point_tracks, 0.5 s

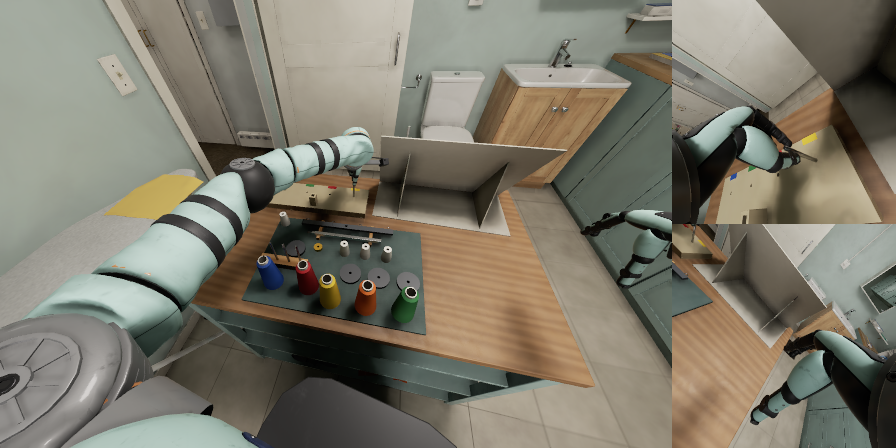R 440 49 365, 5 66 75, 21 -74 64, 81, tips 13 -10 103, 18 89 104, 3 90 105. L 59 -145 746, 5 66 75, 11 74 -66, 4, tips 12 -27 105, 13 -51 106, 5 -37 61. Base. Camera 559, -5 -67 -74
0: (688.1, 197.9, 0.275)
1: (624.3, 280.9, 0.332)
2: (589.2, 229.7, 0.397)
3: (0.013, -0.010, 0.103)
4: (0.018, 0.089, 0.104)
5: (0.003, 0.090, 0.105)
10: (353.3, 146.4, 0.657)
11: (353.4, 181.7, 0.738)
12: (352.3, 177.3, 0.754)
13: (0.012, -0.027, 0.105)
14: (0.013, -0.051, 0.106)
15: (0.005, -0.037, 0.061)
base: (0.000, 0.000, 0.000)

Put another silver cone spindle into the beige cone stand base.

0: (688.0, 197.9, 0.275)
1: (624.4, 280.9, 0.333)
2: (589.3, 229.7, 0.397)
10: (353.3, 141.9, 0.646)
11: (353.5, 178.6, 0.726)
12: (352.2, 173.5, 0.745)
13: (0.013, -0.026, 0.105)
14: (0.012, -0.054, 0.106)
